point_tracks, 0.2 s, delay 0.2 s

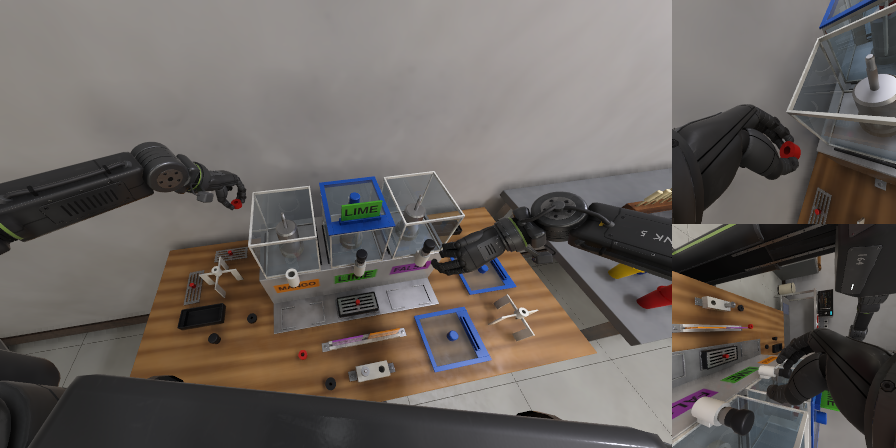R 237 76 505, -41 16 90, -74 51 -43, 30, tips 12 18 105, 20 61 105, 5 61 105, -8 34 55, -18 33 50. L -263 -57 601, -1 61 79, -46 70 -55, 17, tips 12 -23 104, 20 -53 106, 5 -54 105, -9 -36 47, -18 -35 43. Base. Head 5 52. Camera 770, 0 -62 -79
0: (500.1, 256.2, 0.397)
1: (448.5, 251.2, 0.516)
2: (436.2, 264.3, 0.494)
3: (0.012, 0.018, 0.105)
4: (0.020, 0.061, 0.105)
5: (0.005, 0.061, 0.105)
6: (-0.008, 0.034, 0.055)
7: (-0.018, 0.033, 0.050)
10: (216.7, 163.9, 0.506)
11: (230.0, 205.8, 0.591)
12: (239.9, 196.7, 0.611)
13: (0.012, -0.023, 0.104)
14: (0.020, -0.053, 0.106)
15: (0.005, -0.054, 0.105)
16: (-0.009, -0.036, 0.047)
17: (-0.018, -0.035, 0.043)
base: (0.000, 0.000, 0.000)
head: (0.079, 0.904)

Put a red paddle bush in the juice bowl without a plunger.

0: (500.1, 256.2, 0.397)
1: (448.6, 251.2, 0.516)
2: (436.2, 264.4, 0.494)
3: (0.013, 0.018, 0.105)
5: (0.005, 0.060, 0.105)
10: (236.5, 147.2, 0.441)
11: (249.8, 194.7, 0.530)
12: (257.6, 189.5, 0.541)
13: (0.013, -0.038, 0.100)
14: (0.019, -0.044, 0.103)
15: (0.005, -0.047, 0.103)
16: (-0.009, -0.035, 0.047)
